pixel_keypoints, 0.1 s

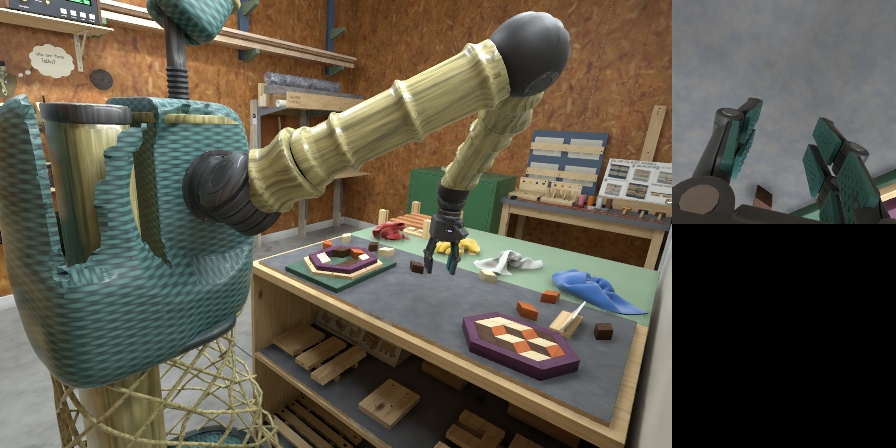R 302 121 1082, -7 94 32, -100 -7 -2, 54. Base. Camera 508, 4 -96 -27

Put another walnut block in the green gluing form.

R633508475639570471612566477
